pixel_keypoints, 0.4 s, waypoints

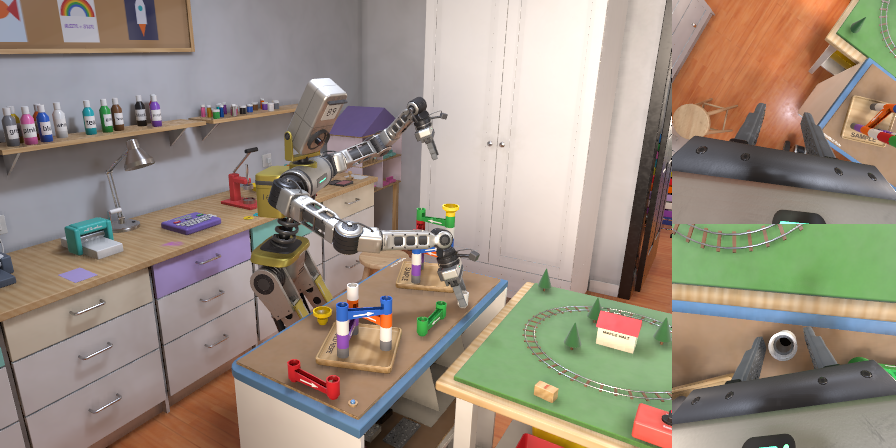R 401 234 1648, 38 91 17, -31 30 -90, 54. L 399 -279 2110, 39 88 28, -23 39 -89, 50. Base. Camera 780, -2 -95 -31

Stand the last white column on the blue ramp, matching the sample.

R612558500626605492624614508 L587354500597399500598392500 B500500500
